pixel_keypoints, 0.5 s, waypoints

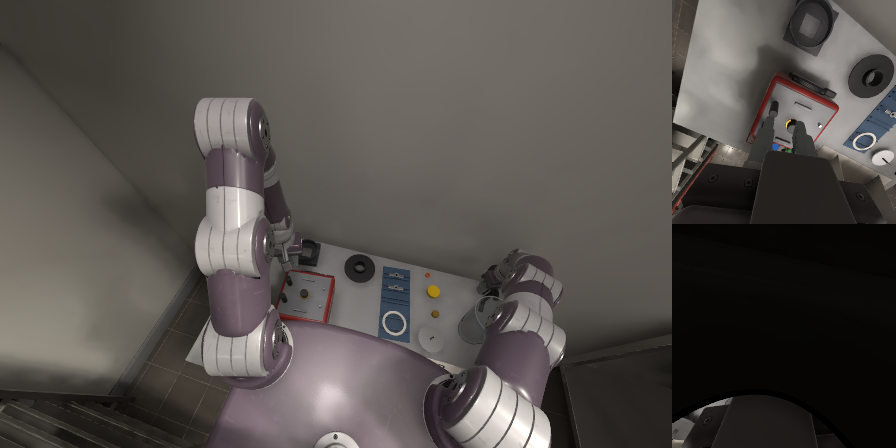R 571 247 965, 0 59 81, 100 -7 5, 42. L -144 116 795, 1 59 81, 100 -7 4, 28. Base. Camera 961, 0 -59 -81

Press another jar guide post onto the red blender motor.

R665575500646596501651596499
